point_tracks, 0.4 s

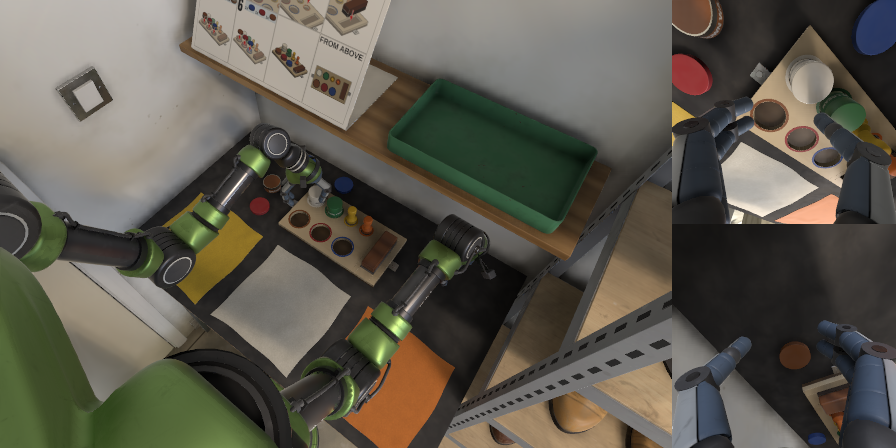R 299 113 1016, -1 53 85, -85 45 -29, 73, tips 0 -46 145, 12 45 146, -12 44 146. L -82 -71 1118, -1 53 85, 100 0 1, 67, tips 0 42 145, 12 -41 146, -12 -41 146. Base. Camera 991, 1 -52 -85
0: (468.7, 245.2, 0.914)
1: (468.8, 259.3, 1.029)
2: (440.3, 277.2, 1.002)
3: (0.000, -0.046, 0.145)
4: (0.012, 0.045, 0.146)
5: (-0.012, 0.044, 0.146)
10: (302.7, 169.2, 1.016)
11: (320.9, 197.3, 1.119)
12: (289.4, 197.2, 1.118)
13: (0.000, 0.042, 0.145)
14: (0.012, -0.041, 0.146)
15: (-0.012, -0.041, 0.146)
base: (0.000, 0.000, 0.000)

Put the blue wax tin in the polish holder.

0: (468.5, 245.2, 0.914)
1: (468.7, 259.3, 1.029)
2: (440.1, 277.3, 1.002)
5: (-0.012, 0.045, 0.146)
10: (290.1, 143.6, 1.068)
11: (308.4, 169.9, 1.175)
12: (278.4, 174.6, 1.165)
13: (0.000, 0.043, 0.145)
14: (0.012, -0.042, 0.146)
15: (-0.012, -0.042, 0.146)
